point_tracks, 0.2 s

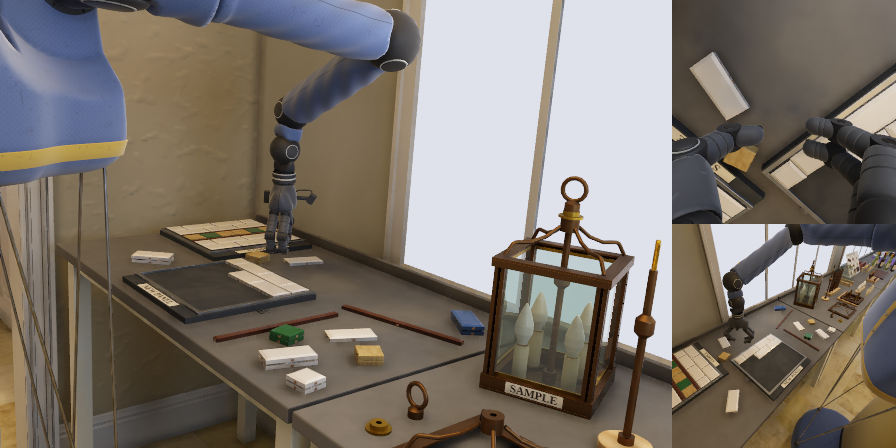R -143 65 1891, -6 96 27, -14 26 -95, 47, tips 0 -35 158, 15 34 160, -15 34 160. Base. Camera 553, 6 -97 -22
0: (282.1, 203.5, 1.858)
1: (283.1, 244.2, 1.923)
2: (277.7, 251.8, 1.859)
3: (0.000, -0.035, 0.158)
4: (0.015, 0.034, 0.160)
5: (-0.015, 0.034, 0.160)
base: (0.000, 0.000, 0.000)

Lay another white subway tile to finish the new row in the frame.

0: (289.8, 201.5, 1.893)
1: (288.4, 241.7, 1.956)
2: (287.2, 249.1, 1.892)
5: (-0.015, 0.035, 0.160)
